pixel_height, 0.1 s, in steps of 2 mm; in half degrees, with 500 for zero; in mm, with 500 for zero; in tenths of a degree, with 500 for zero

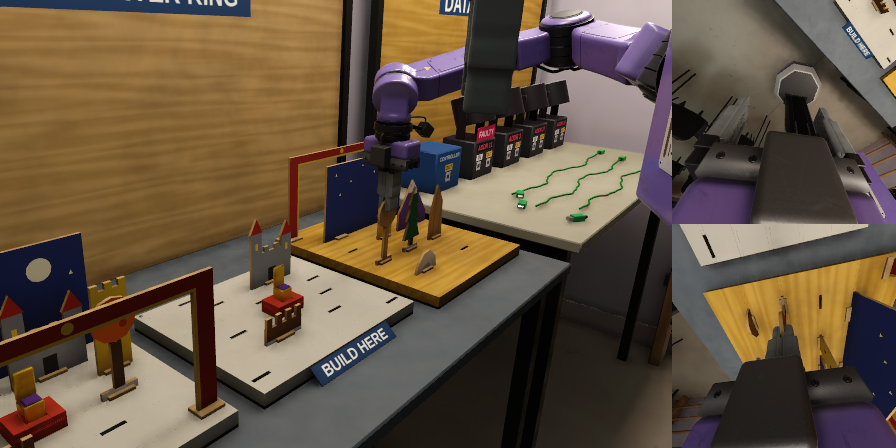R 110 318 1038, 0 100 0, -77 0 63, 4. L 111 42 437, 0 100 0, 19 0 98, 94. Base. Camera 1283, 1 33 94, 100 -4 0

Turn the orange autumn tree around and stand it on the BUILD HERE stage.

R387201484500500500496 L482087620
